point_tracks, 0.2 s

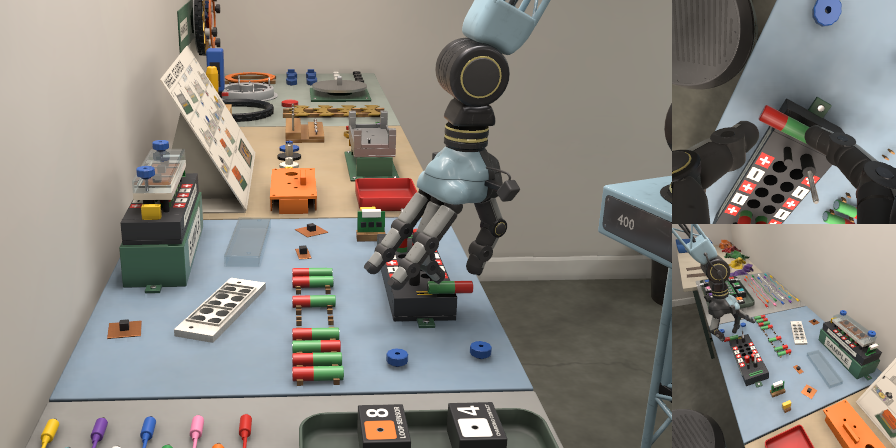R 172 58 1205, -3 94 34, -87 15 -48, 43, tips 0 -36 176, 30 122 160, 0 30 178, -30 121 160. Camera 558, 0 -94 -35
0: (461.1, 183.7, 1.164)
1: (471.7, 259.7, 1.220)
2: (436.8, 267.1, 1.190)
3: (0.000, -0.036, 0.176)
4: (0.030, 0.122, 0.160)
5: (0.000, 0.030, 0.178)
6: (-0.030, 0.121, 0.160)

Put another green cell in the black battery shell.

0: (464.4, 183.5, 1.166)
1: (467.0, 259.0, 1.222)
2: (449.0, 267.6, 1.189)
3: (0.000, -0.024, 0.176)
4: (0.030, 0.125, 0.156)
5: (0.000, 0.025, 0.178)
6: (-0.030, 0.125, 0.157)
